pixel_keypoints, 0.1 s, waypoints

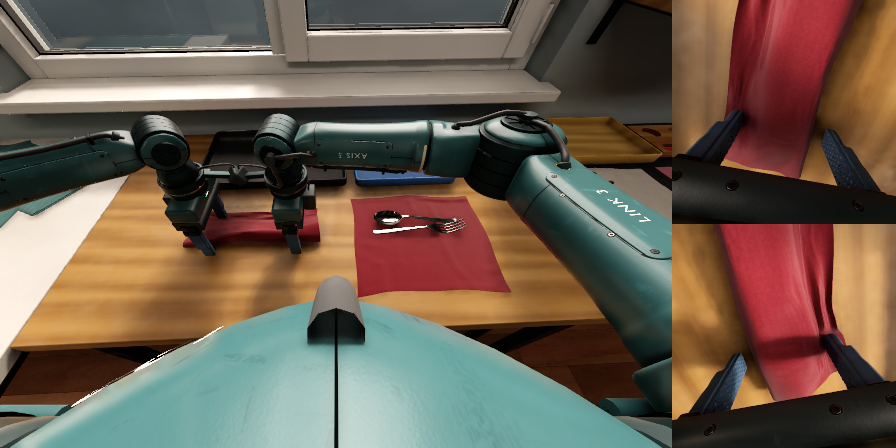R -81 11 525, 1 62 79, -3 -79 62, 86. L -251 15 521, 0 63 78, 3 78 -63, 86. Base. Head 0 52. Camera 432, 0 -62 -78

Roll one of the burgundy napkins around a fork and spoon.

R452445505459540502462479503 L354447504372542503386482503 B500500500 E500497
